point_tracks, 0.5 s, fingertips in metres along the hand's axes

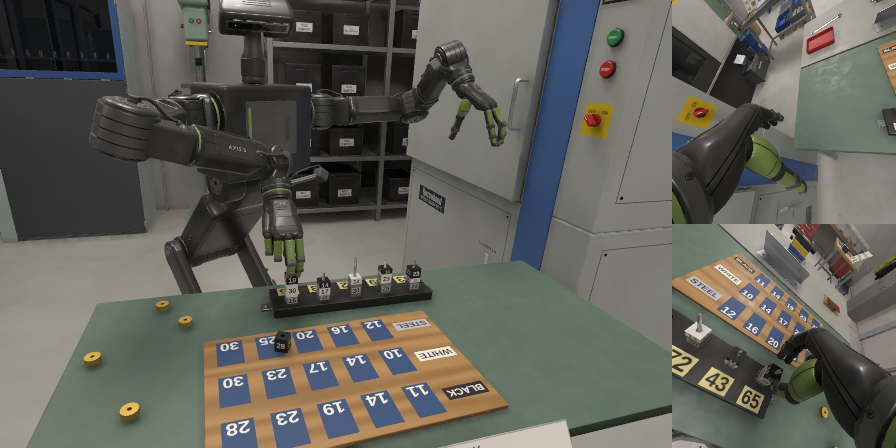R -93 87 848, -2 94 33, 29 32 -90, 34, tips 15 22 124, 24 72 125, 7 71 125, -10 40 66, -21 39 59. L 349 -218 1049, -4 94 34, -71 -26 65, 96, tips 15 12 123, 21 -106 124, 4 -106 125, -13 -107 122, -28 -104 102. Base. Camera 480, 3 -94 -34
0: (289.2, 209.5, 0.808)
1: (287.4, 259.9, 0.873)
2: (292.6, 270.9, 0.824)
3 thumb: (0.015, 0.022, 0.124)
4 index: (0.024, 0.072, 0.125)
5 middle: (0.007, 0.071, 0.125)
6 ring: (-0.010, 0.040, 0.066)
7 little: (-0.021, 0.039, 0.059)
10: (479.6, 87.7, 1.009)
11: (451.9, 134.6, 1.087)
12: (494.3, 140.3, 1.011)
13 thumb: (0.015, 0.012, 0.123)
14 index: (0.021, -0.106, 0.124)
15 middle: (0.004, -0.106, 0.125)
16 ring: (-0.013, -0.107, 0.122)
17 little: (-0.028, -0.104, 0.102)
base: (0.000, 0.000, 0.000)

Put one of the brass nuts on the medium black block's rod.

0: (251.0, 215.1, 0.722)
1: (252.4, 270.4, 0.787)
2: (255.6, 283.5, 0.738)
5 middle: (0.007, 0.072, 0.125)
7 little: (-0.021, 0.039, 0.060)
10: (479.2, 87.7, 1.008)
11: (451.5, 134.5, 1.087)
12: (493.9, 140.3, 1.011)
